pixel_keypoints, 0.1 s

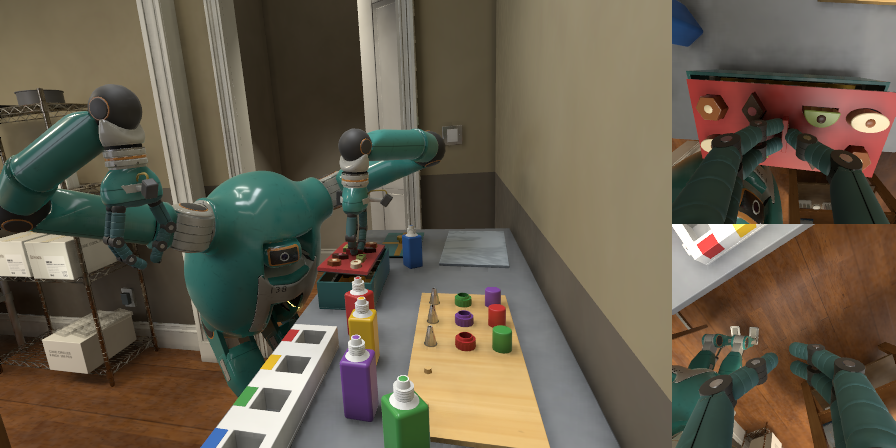R -311 54 662, 9 97 23, -65 23 -72, 12, tips 0 -15 145, 12 14 146, -12 14 147. L 44 55 938, 1 96 28, -27 28 -92, 1, tips 0 10 145, 12 -8 146, -12 -8 146. Base. Camera 378, -9 -97 -23

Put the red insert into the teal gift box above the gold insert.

R296440500319544497302551503t500500500i500500500m500500500 L519463502518539506520536499t500485492i500511495m500512494 B500500500
